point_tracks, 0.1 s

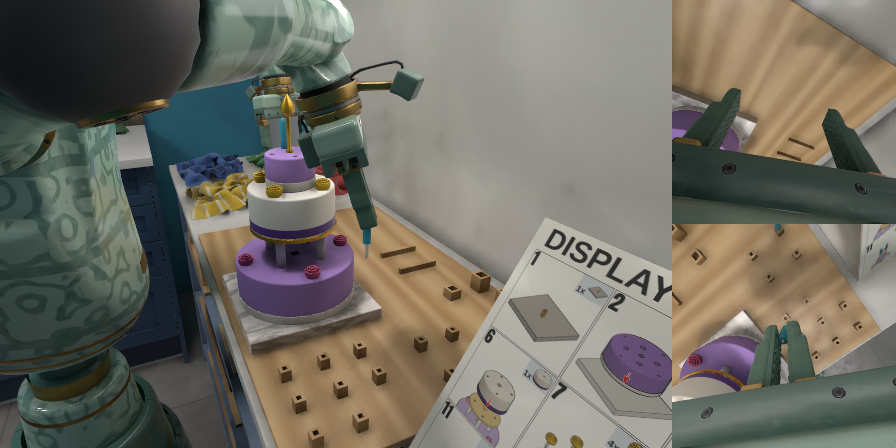R 36 -11 517, 31 87 38, -3 41 -91, 9. L -104 -157 947, 11 96 26, 79 -25 57, 80. Base. Camera 431, -1 -91 -40
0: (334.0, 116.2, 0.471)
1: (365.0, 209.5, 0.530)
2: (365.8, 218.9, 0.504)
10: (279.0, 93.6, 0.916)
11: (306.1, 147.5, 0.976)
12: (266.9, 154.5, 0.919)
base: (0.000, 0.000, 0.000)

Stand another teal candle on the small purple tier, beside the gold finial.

0: (303.2, 77.8, 0.474)
1: (335.1, 174.9, 0.533)
2: (337.0, 180.0, 0.515)
10: (279.0, 93.6, 0.917)
11: (306.2, 147.4, 0.976)
12: (267.0, 154.5, 0.919)
